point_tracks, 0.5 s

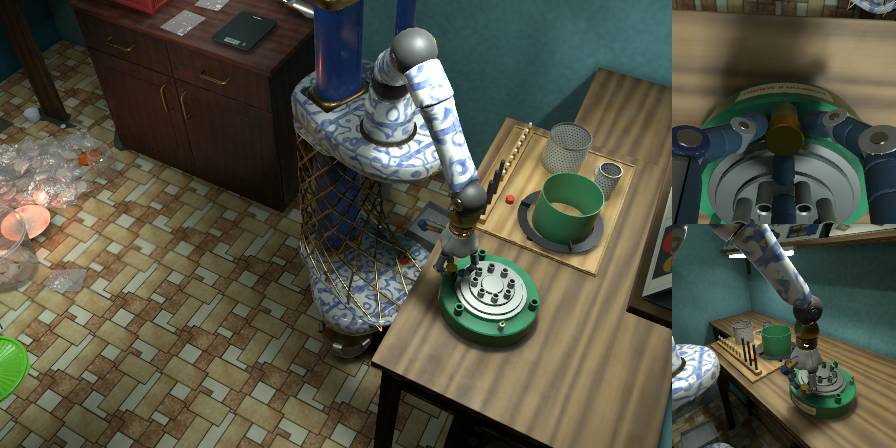R 285 107 1529, 0 65 76, 83 -43 36, 30, tips 0 -22 147, 21 12 147, -20 11 147. Base. Camera 1340, 0 -65 -76
0: (458.8, 235.5, 1.437)
1: (443.8, 271.4, 1.520)
2: (459.3, 262.1, 1.538)
3: (0.000, -0.022, 0.147)
4: (0.021, 0.012, 0.147)
5: (-0.020, 0.011, 0.147)
base: (0.000, 0.000, 0.000)

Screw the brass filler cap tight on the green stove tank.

0: (458.7, 235.9, 1.439)
1: (447.4, 269.6, 1.525)
2: (455.6, 264.4, 1.535)
3: (0.000, -0.007, 0.141)
4: (0.003, 0.001, 0.139)
5: (0.000, -0.001, 0.138)
